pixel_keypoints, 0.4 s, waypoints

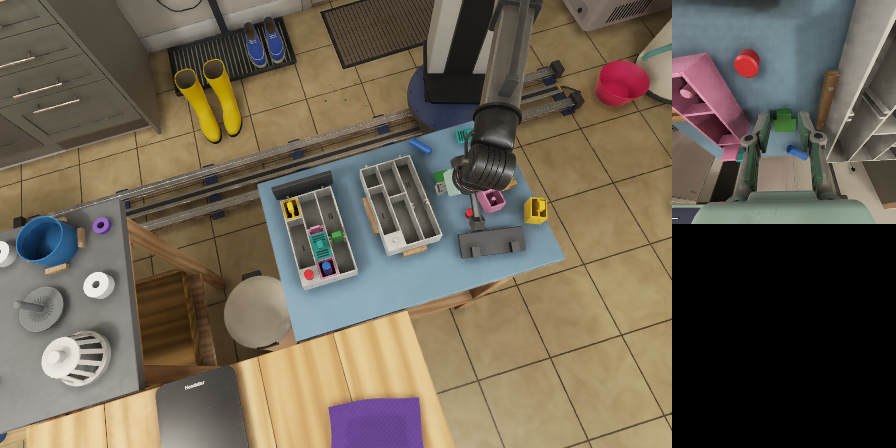R 263 -85 917, 0 6 100, -97 24 -2, 36. Base. Camera 882, -7 -34 -94

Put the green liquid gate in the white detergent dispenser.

R627433515 B500500500
